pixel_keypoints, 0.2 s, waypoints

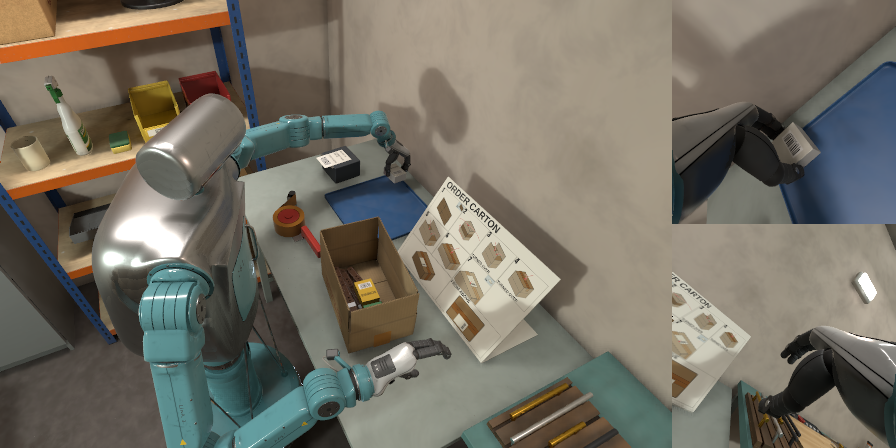R 184 277 838, 77 25 59, 57 -68 -46, 70, tips 15 4 125, 21 89 125, 4 90 125. L 217 -190 1531, -12 77 63, -88 20 -42, 45, tips 15 -17 124, 21 -78 125, 4 -77 125. Base. Camera 1795, -2 -72 -70

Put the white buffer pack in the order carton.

R549698501575722503607685499t500500500i500500500m500501501 L561374433546422435559420431t503461487i499527493m500515496 B500500500
